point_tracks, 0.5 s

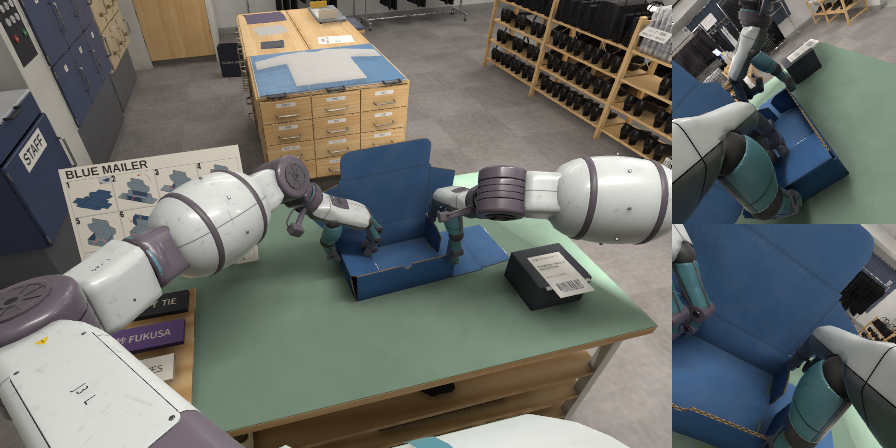R 244 25 952, 1 70 71, -20 -70 69, 77, tips 22 -10 151, 22 121 155, 9 54 93. L 35 63 923, 9 71 69, -96 26 -14, 52, tips 21 -22 153, 30 -93 154, 6 -94 154. Base. Camera 1535, -3 -77 -64
0: (451.6, 194.7, 0.866)
1: (450.1, 249.8, 0.918)
2: (434.1, 219.3, 0.986)
3: (0.022, -0.010, 0.151)
4: (0.022, 0.121, 0.155)
5: (0.009, 0.054, 0.093)
10: (346.8, 211.7, 0.840)
11: (335.3, 255.7, 0.919)
12: (366.2, 247.1, 0.928)
13: (0.021, -0.022, 0.153)
14: (0.030, -0.093, 0.154)
15: (0.006, -0.094, 0.154)
base: (0.000, 0.000, 0.000)

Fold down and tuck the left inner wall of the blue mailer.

0: (450.9, 197.3, 0.870)
1: (449.7, 251.9, 0.922)
2: (434.3, 222.9, 0.987)
3: (0.024, -0.009, 0.151)
4: (0.023, 0.116, 0.156)
5: (0.008, 0.054, 0.093)
10: (346.9, 211.8, 0.842)
11: (335.9, 255.6, 0.920)
12: (365.7, 247.3, 0.929)
13: (0.022, -0.024, 0.153)
